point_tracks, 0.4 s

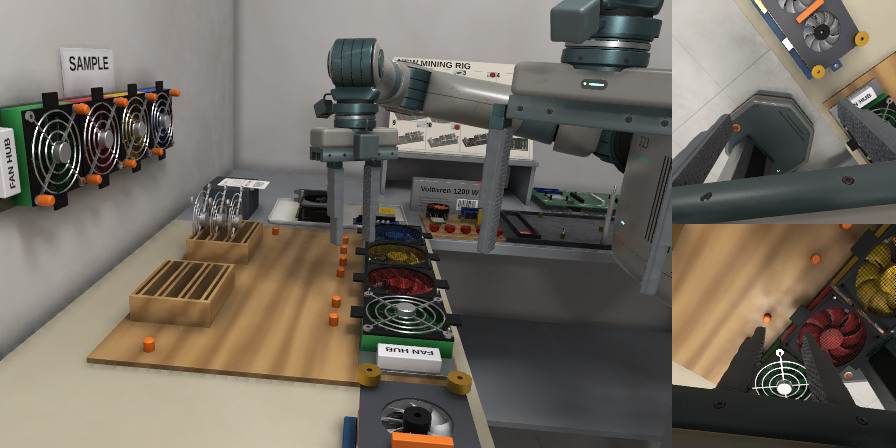R 26 18 827, -1 98 21, 89 -8 45, 46. L 205 30 477, -6 95 30, -83 -22 51, 128. Base. Camera 385, 6 -95 -30
0: (353.3, 157.5, 0.802)
1: (333.2, 236.2, 0.813)
2: (369.8, 232.3, 0.842)
10: (589.6, 122.0, 0.441)
11: (482.2, 237.0, 0.515)
12: (655.4, 277.8, 0.439)
base: (0.000, 0.000, 0.000)

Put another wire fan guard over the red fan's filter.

0: (334.0, 151.9, 0.841)
1: (302.1, 219.7, 0.873)
2: (328.9, 213.0, 0.920)
10: (589.5, 121.8, 0.441)
11: (482.2, 236.8, 0.515)
12: (655.3, 277.5, 0.440)
